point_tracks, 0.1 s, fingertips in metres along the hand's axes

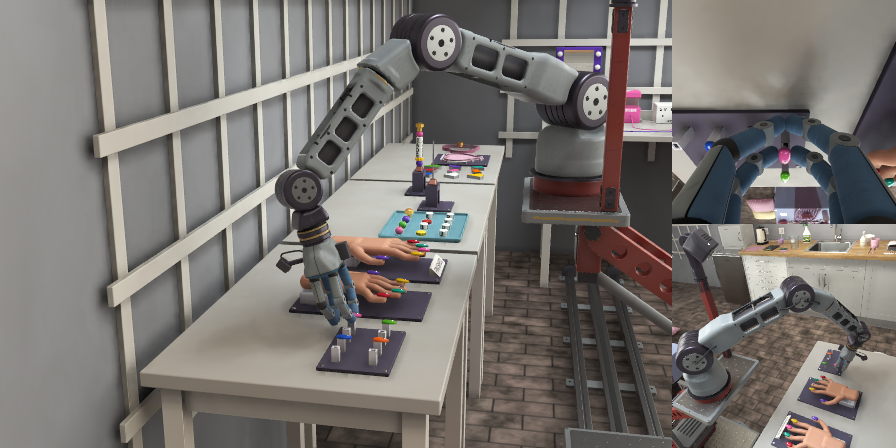R 12 171 1541, 32 93 17, 22 -25 94, 0, tips 18 -5 146, 18 8 146, -18 13 147, -18 -13 147. Camera 606, -2 -97 -26
0: (320.8, 254.9, 1.520)
1: (340.4, 315.8, 1.532)
2: (342.6, 312.0, 1.551)
3 thumb: (0.018, -0.005, 0.146)
4 index: (0.018, 0.008, 0.146)
5 middle: (-0.018, 0.013, 0.147)
6 ring: (-0.018, -0.013, 0.147)

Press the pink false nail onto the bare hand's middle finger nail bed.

0: (321.0, 256.7, 1.521)
1: (340.5, 317.5, 1.533)
2: (342.7, 313.7, 1.552)
3 thumb: (0.018, -0.003, 0.145)
4 index: (0.018, 0.005, 0.145)
5 middle: (-0.018, 0.007, 0.145)
6 ring: (-0.018, -0.007, 0.145)
